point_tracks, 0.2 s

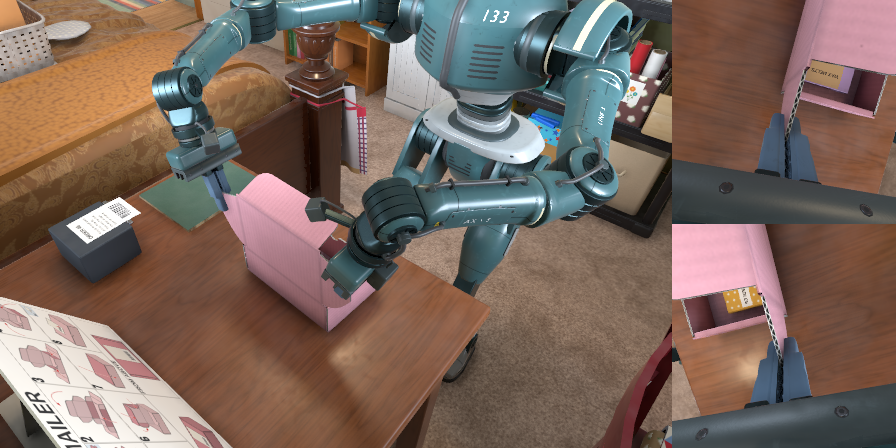R -199 -39 878, 25 84 49, -70 50 -51, 2. L 13 94 736, -26 53 81, 64 -53 55, 2. Base. Camera 724, 0 -73 -68
0: (198.1, 139.6, 0.820)
1: (228.8, 198.3, 0.884)
2: (218.6, 204.3, 0.872)
10: (368.4, 246.5, 0.639)
11: (348.2, 281.4, 0.742)
12: (338.9, 290.4, 0.730)
base: (0.000, 0.000, 0.000)

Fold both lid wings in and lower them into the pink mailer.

0: (217.0, 132.8, 0.838)
1: (239.2, 195.6, 0.892)
2: (226.8, 199.4, 0.883)
10: (381.7, 232.8, 0.661)
11: (352.5, 274.1, 0.755)
12: (346.4, 284.4, 0.739)
